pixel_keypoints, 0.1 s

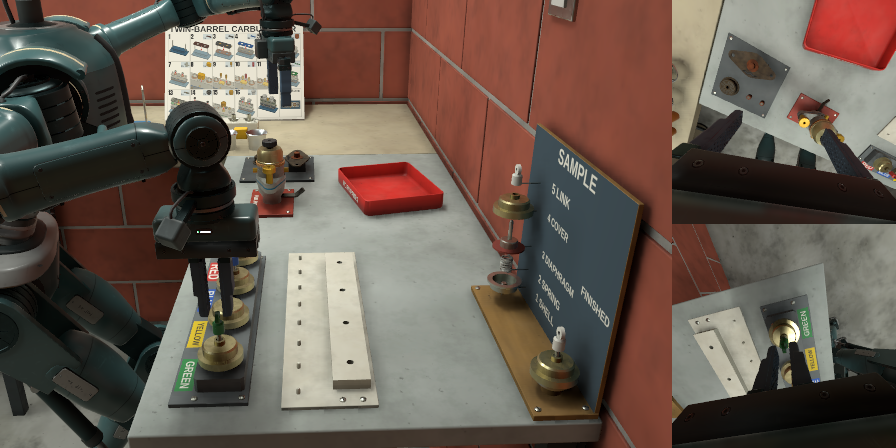R -143 95 755, 1 91 42, -100 3 -2, 16. L -119 -274 1338, 0 91 41, 30 39 -87, 110. Base. Camera 504, 0 -91 -41

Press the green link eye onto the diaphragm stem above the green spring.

R371432478410575480351577479 L441218500 B500500500
